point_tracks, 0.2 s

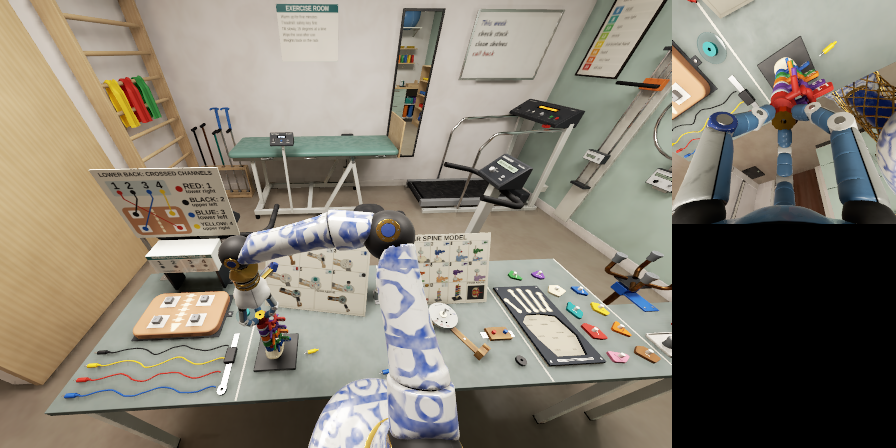R -219 260 645, -1 79 61, 54 52 -66, 22, tips 0 -20 146, 17 9 146, -16 10 145. Base. Camera 852, 0 -79 -61
0: (249.6, 287.9, 0.572)
1: (256.7, 307.8, 0.659)
2: (261.2, 319.4, 0.631)
3: (0.000, -0.020, 0.146)
4: (0.017, 0.009, 0.146)
5: (-0.016, 0.010, 0.145)
base: (0.000, 0.000, 0.000)

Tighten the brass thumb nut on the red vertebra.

0: (250.0, 287.6, 0.571)
1: (260.3, 309.0, 0.655)
2: (258.3, 317.8, 0.634)
3: (0.000, -0.005, 0.139)
4: (0.000, -0.001, 0.136)
5: (-0.002, 0.001, 0.137)
